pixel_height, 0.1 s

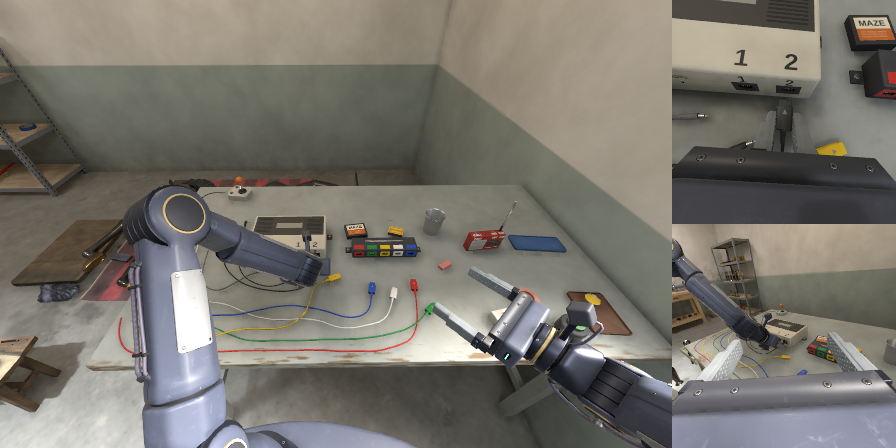R 223 414 276, -65 7 75, 76 1 65, 110. L -72 672 543, 0 76 65, 100 0 0, 19. Camera 701, 0 67 74, 100 0 0

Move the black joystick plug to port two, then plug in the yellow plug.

R458290287500500500500 L314263030500500500481
